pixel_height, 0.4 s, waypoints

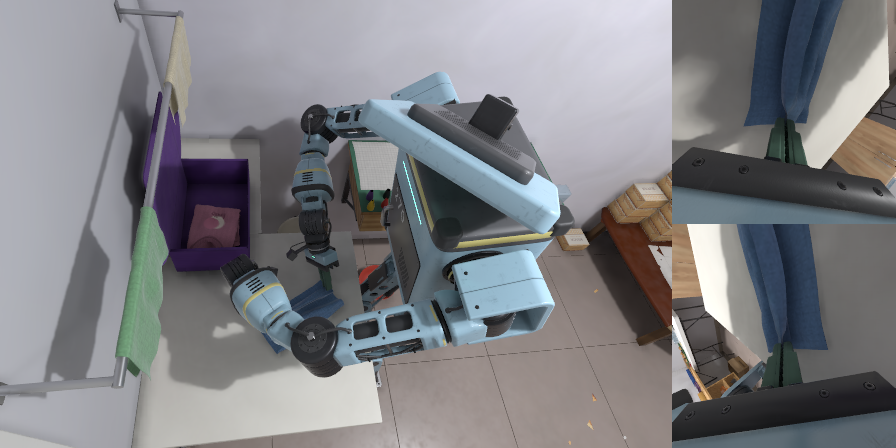R 121 1097 521, 29 77 -57, -49 63 61, 2. L -46 1093 387, 35 88 -33, 56 -48 -68, 2. Base. Camera 1139, 11 82 56, 99 -13 0

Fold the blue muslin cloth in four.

R323284023490500493501 L264323026492500494501 B500500500
